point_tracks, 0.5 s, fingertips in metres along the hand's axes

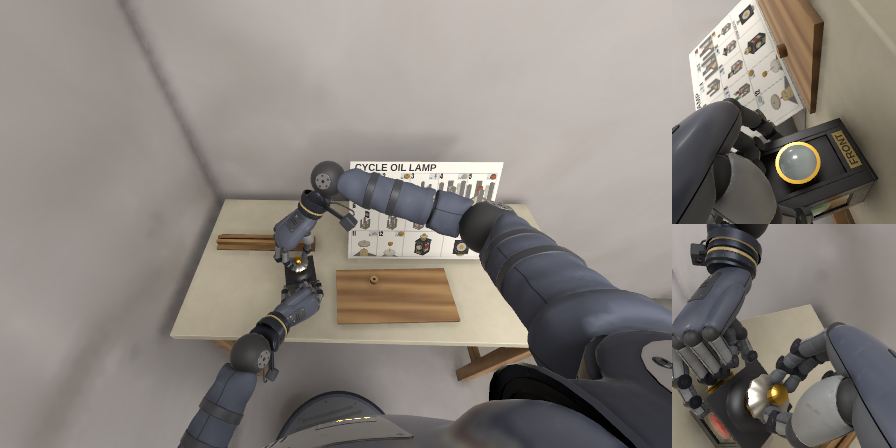R -94 84 639, 0 63 78, -83 44 -35, 21, tips 15 29 124, 24 65 125, 6 64 125, -10 40 65, -22 39 58. L -90 167 683, -17 -39 90, -98 15 -12, 44, tips 14 -8 124, 14 -89 125, 6 -45 63, -10 -43 56, -22 -41 51. Camera 708, 0 -63 -78
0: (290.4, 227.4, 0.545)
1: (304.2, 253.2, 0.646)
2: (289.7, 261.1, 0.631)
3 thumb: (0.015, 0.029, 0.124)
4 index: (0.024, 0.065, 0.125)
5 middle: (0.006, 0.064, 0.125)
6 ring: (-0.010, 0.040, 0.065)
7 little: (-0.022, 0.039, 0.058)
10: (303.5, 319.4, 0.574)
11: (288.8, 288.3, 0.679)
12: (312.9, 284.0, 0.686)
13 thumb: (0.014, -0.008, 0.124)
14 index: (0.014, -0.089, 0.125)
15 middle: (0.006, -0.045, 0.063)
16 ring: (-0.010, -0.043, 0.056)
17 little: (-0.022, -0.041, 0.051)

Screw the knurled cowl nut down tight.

0: (290.3, 227.3, 0.545)
1: (299.9, 251.6, 0.649)
2: (293.0, 262.8, 0.628)
3 thumb: (0.015, 0.031, 0.124)
4 index: (0.024, 0.062, 0.125)
5 middle: (0.006, 0.062, 0.125)
7 little: (-0.021, 0.039, 0.059)
10: (303.5, 319.4, 0.575)
11: (291.7, 287.9, 0.680)
12: (310.2, 284.6, 0.686)
13 thumb: (0.016, -0.029, 0.123)
14 index: (0.016, -0.069, 0.125)
16 ring: (-0.011, -0.042, 0.056)
17 little: (-0.021, -0.041, 0.051)
